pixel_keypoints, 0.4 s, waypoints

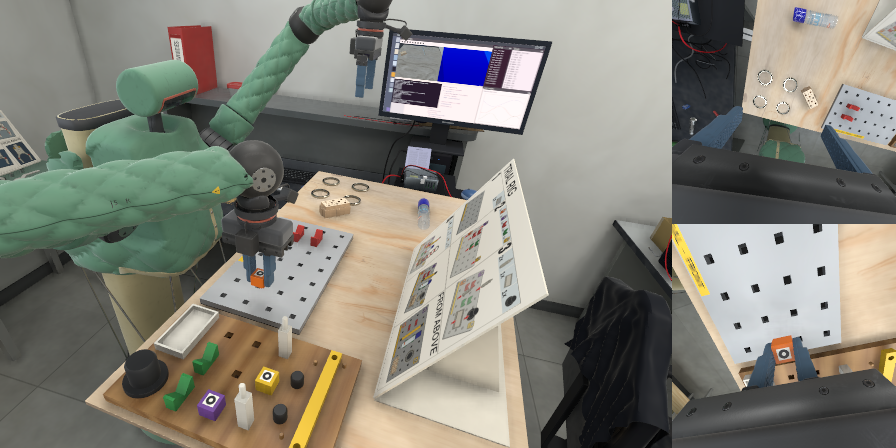R -138 95 657, -7 86 51, 94 22 -25, 25. L 75 -353 938, -7 85 52, -27 49 -83, 110. Base. Camera 1581, 6 -85 -52

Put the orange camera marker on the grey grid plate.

R440438698434510679448515685 L533219500 B500500500
